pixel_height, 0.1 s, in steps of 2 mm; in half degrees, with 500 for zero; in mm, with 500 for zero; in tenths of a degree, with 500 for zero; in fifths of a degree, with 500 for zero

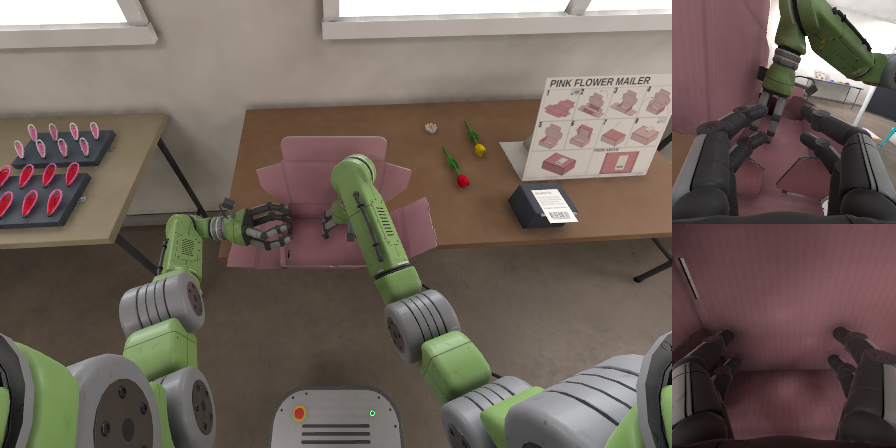R 36 683 459, 0 99 14, -100 0 0, 111, tips 18 -64 147, 18 63 146, -18 62 147, -18 -62 147. L -124 599 418, 100 -3 6, 5 -17 -99, 35, tips 18 25 147, 18 -26 147, -18 -28 146, -18 28 147. Base. Head 0 55. Camera 1462, 0 82 57, 100 0 0

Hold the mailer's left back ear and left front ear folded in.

R348231385501500500485t500505501i500495502m500500500r500500500 L286224430502500500491t500495500i500505500m500506500r500493500 B500500500
